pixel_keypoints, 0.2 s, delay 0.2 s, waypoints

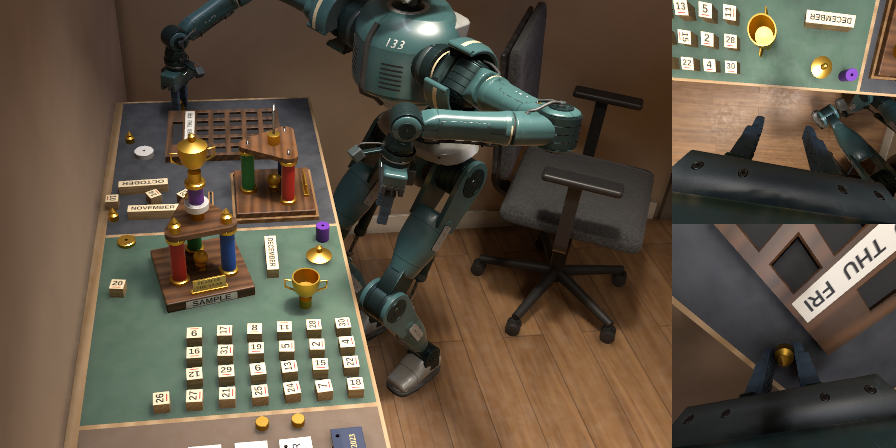R -451 -345 2399, -4 79 61, -37 55 -74, 28. L 95 -30 1701, -18 79 59, 2 -60 80, 54. Base. Camera 1202, 4 -80 -60

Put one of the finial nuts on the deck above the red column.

R341266500346319496343324504 L559404500544461500545492500 B500500500
